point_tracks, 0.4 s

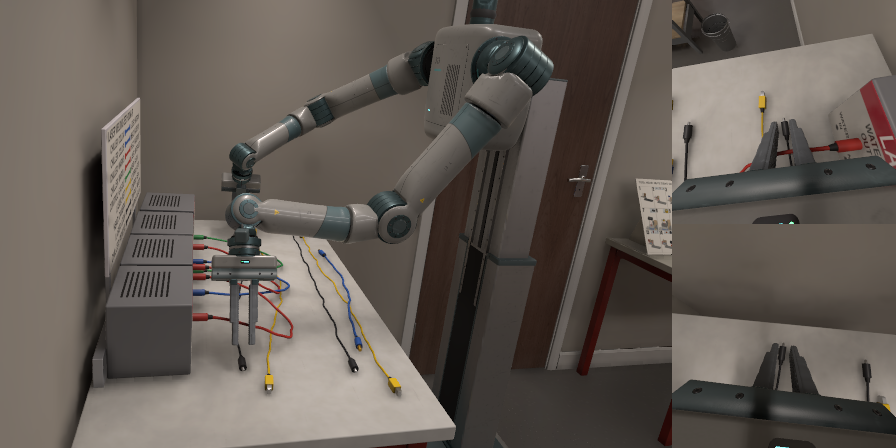R -350 -46 1864, -19 67 72, 97 4 22, 21. L -184 229 1033, 3 98 -21, -97 -3 -26, 21. Base. Camera 598, 11 -95 -29
0: (239.7, 186.3, 1.778)
1: (231.8, 210.0, 1.860)
2: (243.4, 210.6, 1.869)
10: (243.1, 277.8, 1.058)
11: (232.0, 338.4, 1.028)
12: (252.8, 337.8, 1.038)
base: (0.000, 0.000, 0.000)

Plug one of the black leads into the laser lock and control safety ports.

0: (238.9, 192.2, 1.783)
1: (231.3, 215.6, 1.865)
2: (242.8, 216.2, 1.874)
10: (241.8, 287.2, 1.062)
11: (231.5, 347.9, 1.031)
12: (252.1, 347.0, 1.043)
